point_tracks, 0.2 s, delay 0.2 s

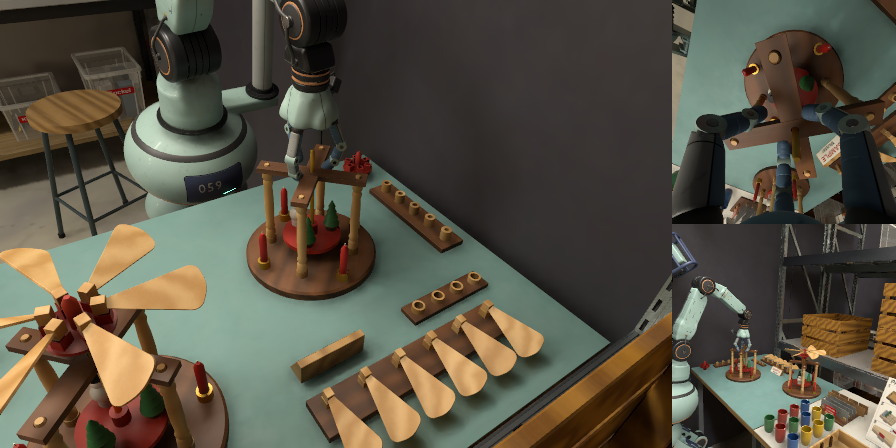R -50 -105 831, -7 75 66, 56 58 -59, 46, tips 0 -30 146, 27 15 147, -27 15 147. Base. Camera 1432, 4 -78 -62
0: (308.9, 101.0, 0.752)
1: (297.0, 154.4, 0.851)
2: (316.6, 173.0, 0.812)
3: (0.000, -0.030, 0.146)
4: (0.027, 0.015, 0.147)
5: (-0.027, 0.015, 0.147)
base: (0.000, 0.000, 0.000)

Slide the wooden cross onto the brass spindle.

0: (308.8, 101.9, 0.753)
1: (293.5, 151.7, 0.859)
2: (320.6, 177.6, 0.805)
3: (0.000, -0.043, 0.147)
4: (0.040, 0.023, 0.147)
5: (-0.040, 0.023, 0.147)
